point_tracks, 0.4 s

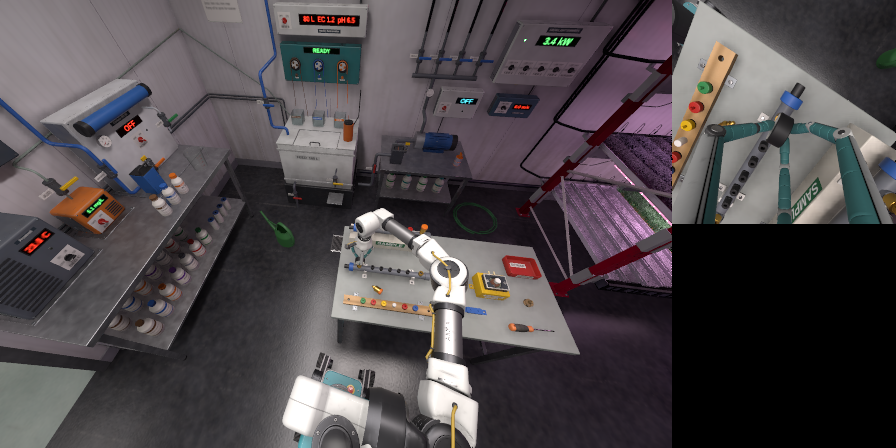R 123 179 1134, 0 61 79, 11 -78 61, 18, tips 0 -22 199, 10 7 197, -10 7 197. Base. Camera 1121, 0 -60 -80
0: (361.6, 245.7, 1.040)
1: (359.1, 261.7, 1.123)
2: (359.4, 255.1, 1.146)
3: (0.000, -0.022, 0.199)
4: (0.010, 0.007, 0.197)
5: (-0.010, 0.007, 0.197)
base: (0.000, 0.000, 0.000)

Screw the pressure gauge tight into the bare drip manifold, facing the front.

0: (361.8, 246.0, 1.043)
1: (359.3, 260.7, 1.131)
2: (360.0, 256.7, 1.145)
3: (0.000, 0.000, 0.192)
4: (0.009, -0.006, 0.194)
5: (-0.009, -0.006, 0.195)
